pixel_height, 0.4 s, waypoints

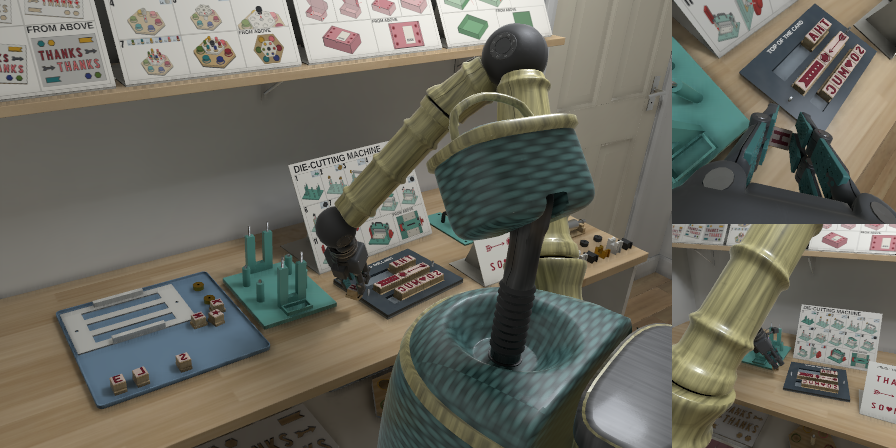R 71 817 1328, 23 85 48, 90 0 -44, 26. Camera 914, 1 45 89, 100 -3 0

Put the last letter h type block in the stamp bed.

R386272096500535499474
